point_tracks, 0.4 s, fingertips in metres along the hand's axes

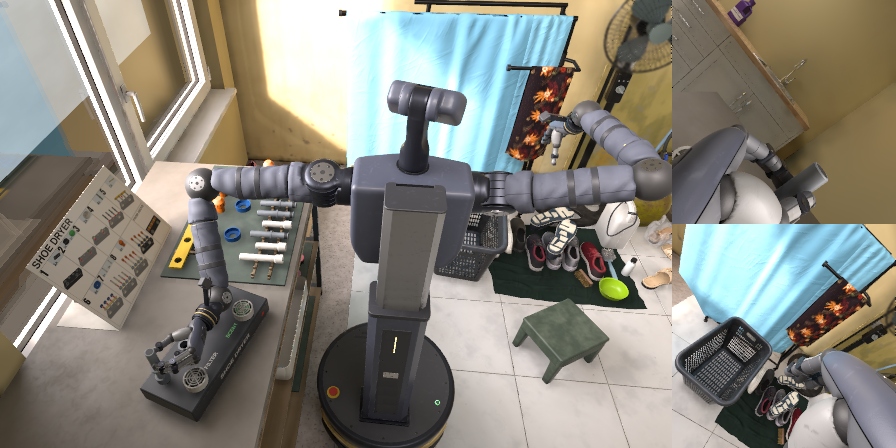R 687 -236 1456, 1 72 69, 11 -69 71, 96, tips 15 -12 123, 21 106 124, 4 106 125, -13 107 122, -28 104 102. L -421 320 1065, -84 36 -41, -55 -56 62, 14, tips 31 -32 123, 18 -61 125, 8 -61 125, -10 -43 56, -22 -42 51. Base. Camera 1113, -1 -72 -70
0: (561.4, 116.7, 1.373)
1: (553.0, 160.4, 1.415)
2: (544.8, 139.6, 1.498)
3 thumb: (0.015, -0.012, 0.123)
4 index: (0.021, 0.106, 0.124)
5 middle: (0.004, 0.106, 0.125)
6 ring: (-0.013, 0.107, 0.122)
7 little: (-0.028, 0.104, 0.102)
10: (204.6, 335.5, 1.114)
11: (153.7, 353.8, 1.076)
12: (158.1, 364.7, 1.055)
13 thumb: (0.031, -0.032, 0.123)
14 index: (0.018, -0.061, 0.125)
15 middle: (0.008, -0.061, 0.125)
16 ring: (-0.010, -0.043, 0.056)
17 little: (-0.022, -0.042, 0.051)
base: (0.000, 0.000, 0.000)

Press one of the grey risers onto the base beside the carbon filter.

0: (561.3, 117.2, 1.374)
1: (552.9, 160.8, 1.416)
2: (544.7, 139.9, 1.499)
10: (207.1, 341.3, 1.135)
11: (158.8, 362.9, 1.096)
12: (161.4, 369.4, 1.084)
13 thumb: (0.022, -0.076, 0.098)
14 index: (0.020, -0.039, 0.115)
15 middle: (0.004, -0.039, 0.113)
16 ring: (-0.011, -0.042, 0.056)
